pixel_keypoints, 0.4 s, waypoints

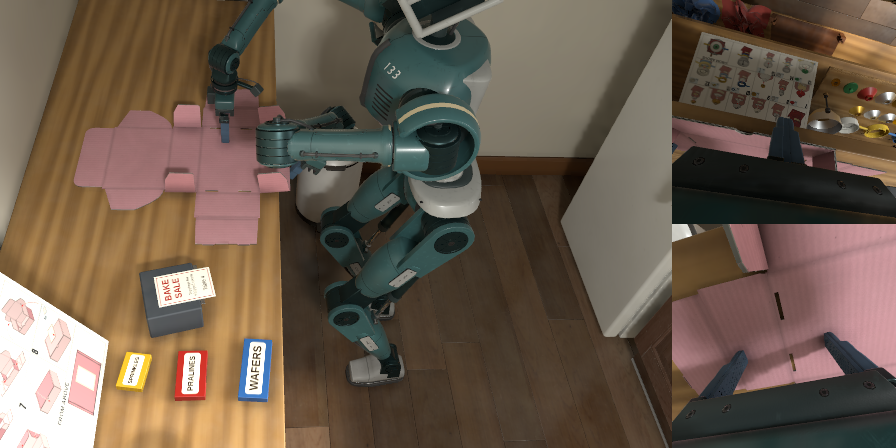R -296 -270 1778, -10 64 76, 8 77 -63, 107. L -114 -131 1703, -59 54 61, 7 78 -63, 0. Base. Camera 1227, 10 -64 -76

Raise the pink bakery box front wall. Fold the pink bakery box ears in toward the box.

R389304508392332509389382507 L466351468446404474446396474 B500500500
